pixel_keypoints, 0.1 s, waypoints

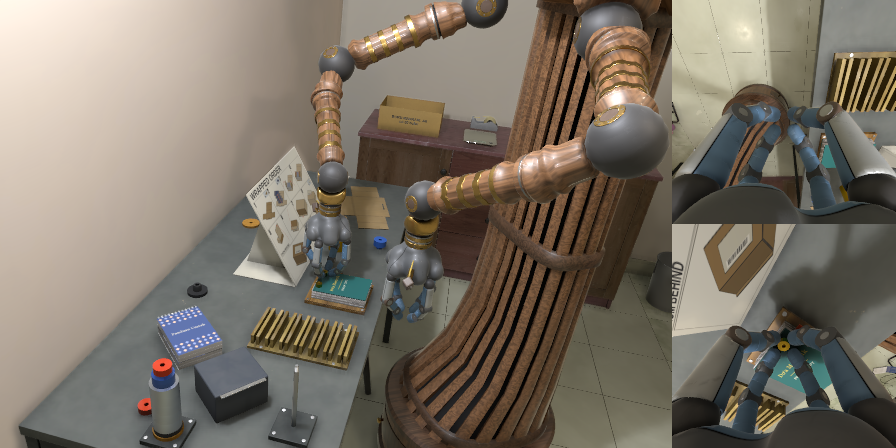R -31 128 1545, -8 88 46, 91 26 -33, 22, tips 0 -21 179, 21 0 179, 0 21 179, -21 0 179. L 163 200 1259, -8 88 46, -87 17 -47, 22, tips 0 21 179, 20 0 179, 0 -20 179, -20 1 179. Base. Camera 878, 7 -88 -46

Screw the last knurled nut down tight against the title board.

R491509500483566493494565507t500501500i500500500m499500500r500500500 L576562500563630502575624499t500499499i500500500m500500500r500501500 B500500500
